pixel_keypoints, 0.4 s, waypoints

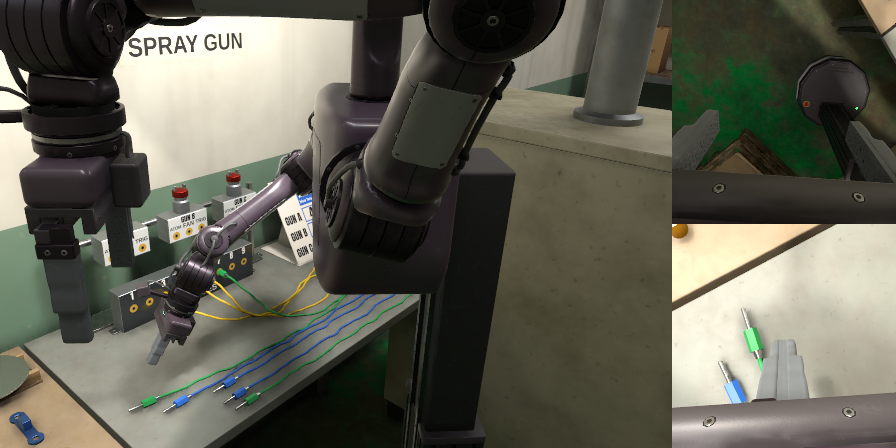R -395 290 1210, -48 87 14, -43 -37 82, 0. L -197 53 472, -3 92 40, -7 -40 91, 110. Base. Camera 846, 3 -92 -40

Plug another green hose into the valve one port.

R344658499326742482317725496 L246386500288540499239657499 B500500500
